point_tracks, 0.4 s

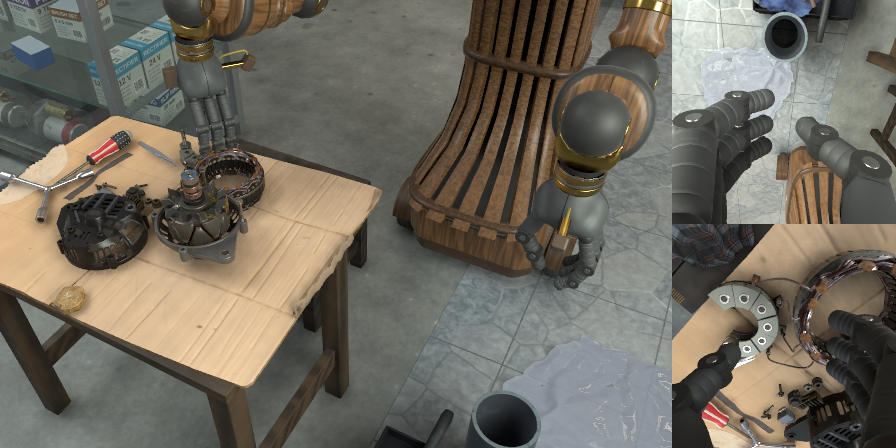R -224 -163 1149, 0 75 66, 45 59 -67, 71, tips 0 -45 145, 23 43 147, 0 43 147, -23 44 146. L 301 56 910, 2 73 68, -88 -31 37, 18, tips 0 19 145, 23 -17 146, 0 -17 146, -23 -17 146. Camera 1242, -2 -73 -68
0: (197.5, 67.8, 1.070)
1: (198.9, 117.5, 1.180)
2: (215.5, 143.3, 1.119)
3: (0.000, -0.045, 0.145)
4: (0.023, 0.043, 0.147)
5: (0.000, 0.043, 0.147)
6: (-0.023, 0.044, 0.146)
10: (571.5, 197.7, 0.829)
11: (538.7, 259.1, 0.917)
12: (565.9, 268.2, 0.904)
13: (0.000, 0.019, 0.145)
14: (0.023, -0.017, 0.146)
15: (0.000, -0.017, 0.146)
16: (-0.023, -0.017, 0.146)

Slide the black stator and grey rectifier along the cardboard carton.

0: (196.3, 71.4, 1.072)
1: (198.1, 119.8, 1.182)
2: (217.2, 145.7, 1.123)
3: (0.000, -0.046, 0.144)
4: (0.023, 0.044, 0.146)
5: (0.000, 0.044, 0.146)
10: (571.6, 197.7, 0.829)
11: (538.6, 259.0, 0.917)
12: (566.0, 268.3, 0.904)
13: (0.000, 0.020, 0.145)
